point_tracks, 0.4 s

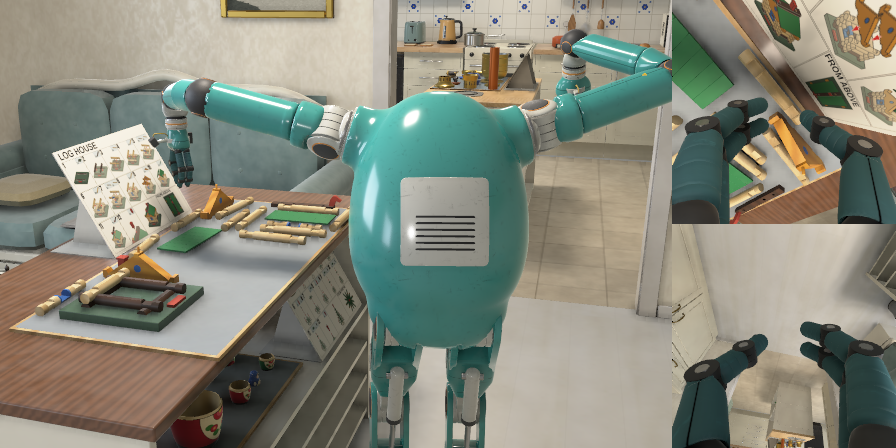R 643 -267 2102, 14 83 54, -99 10 9, 32, tips 0 -25 145, 12 24 147, -12 24 147. L -439 -124 2179, 1 96 28, -53 -23 82, 31, tips 0 25 146, 12 -24 147, -12 -23 147. Base. Camera 669, -1 -95 -30
0: (572.5, 84.0, 2.037)
1: (580.8, 123.7, 2.100)
2: (561.3, 125.9, 2.104)
3: (0.000, -0.025, 0.145)
4: (0.012, 0.024, 0.147)
5: (-0.012, 0.024, 0.147)
10: (176.6, 136.9, 2.146)
11: (176.1, 177.4, 2.200)
12: (182.7, 180.7, 2.159)
13: (0.000, 0.025, 0.146)
14: (0.012, -0.024, 0.147)
15: (-0.012, -0.023, 0.147)
base: (0.000, 0.000, 0.000)

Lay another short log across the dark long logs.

0: (572.4, 84.0, 2.037)
1: (580.7, 123.7, 2.100)
2: (561.3, 125.9, 2.104)
10: (178.7, 146.4, 2.143)
11: (175.8, 186.9, 2.194)
12: (187.2, 189.8, 2.162)
